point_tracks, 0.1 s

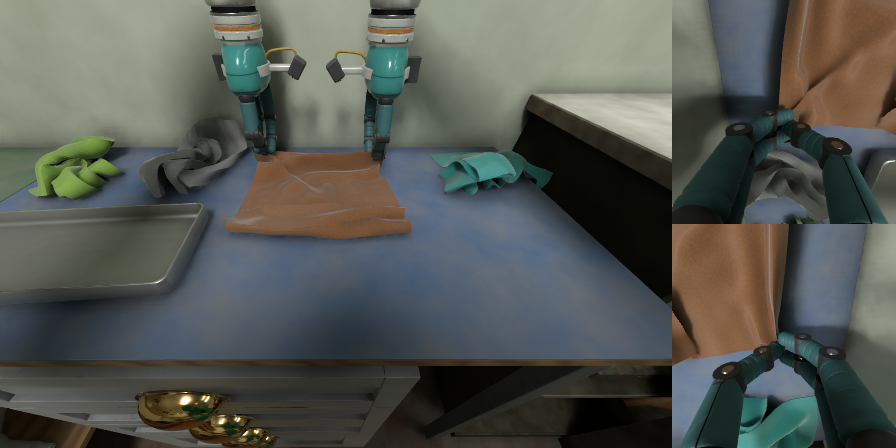R 70 -133 417, 0 72 70, -1 -70 72, 0, tips 0 -9 146, 12 2 147, -12 1 147. L -126 -138 419, 0 71 71, -1 71 -71, 0, tips 0 4 145, 12 2 145, -12 2 145. Base. Head 0 43. Camera 1049, 0 -73 -68
0: (384.8, 66.2, 0.333)
1: (375.8, 149.7, 0.410)
2: (374.4, 144.3, 0.424)
3: (0.000, -0.009, 0.146)
4: (0.012, 0.002, 0.147)
5: (-0.012, 0.001, 0.147)
10: (245.3, 63.5, 0.334)
11: (262.0, 147.0, 0.412)
12: (264.5, 141.6, 0.426)
13: (0.000, 0.004, 0.145)
14: (0.012, 0.002, 0.145)
15: (-0.012, 0.002, 0.145)
base: (0.000, 0.000, 0.000)
head: (-0.001, 0.749)

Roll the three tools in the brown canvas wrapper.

0: (385.6, 63.2, 0.329)
1: (376.3, 148.2, 0.405)
2: (374.8, 142.9, 0.419)
3: (0.000, 0.017, 0.131)
4: (0.012, -0.017, 0.136)
5: (-0.012, -0.018, 0.137)
10: (244.2, 61.3, 0.330)
11: (261.2, 146.1, 0.407)
12: (263.8, 140.7, 0.422)
13: (0.000, -0.017, 0.132)
14: (0.012, 0.018, 0.136)
15: (-0.012, 0.016, 0.137)
